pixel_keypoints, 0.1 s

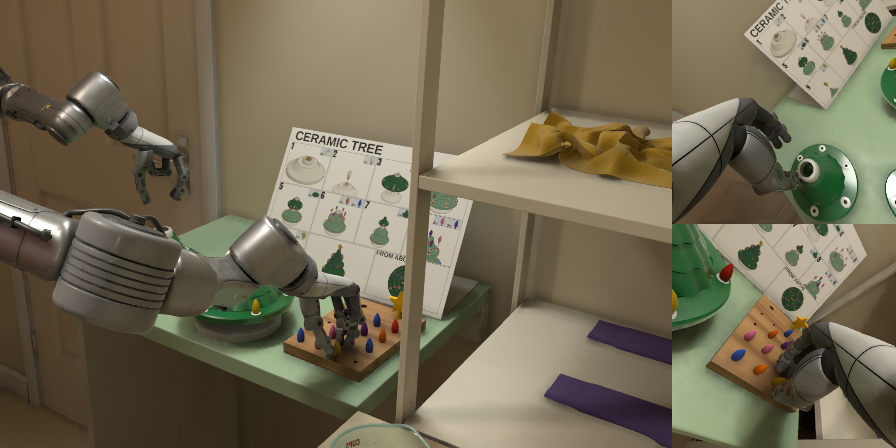R 1 189 1213, 19 94 29, 65 -34 68, 19, tips 16 33 134, 26 68 135, 7 68 136, -11 44 71. L -347 -58 1521, -3 93 36, -82 19 -54, 43, tips 14 -21 134, 26 -80 136, 7 -80 135, -11 -43 71. Base. Camera 655, 2 -93 -36

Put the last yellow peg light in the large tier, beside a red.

R485575501491688499508670502t500500500i500501500r500500500 L322368500309459499341451501t500500500i500499499m500500500r500500500 B500500500
